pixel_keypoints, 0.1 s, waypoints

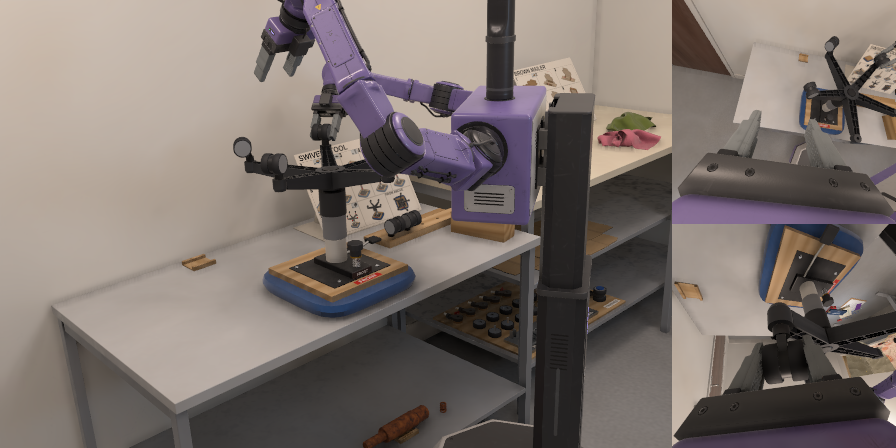R -37 -259 2240, -20 92 -34, 92 6 -38, 51. L -122 -309 1544, -36 60 72, 76 -26 59, 62. Base. Camera 1600, -6 -94 -34

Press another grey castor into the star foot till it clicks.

R494313497476367497496367499 L456201502453267501420275502 B500500500
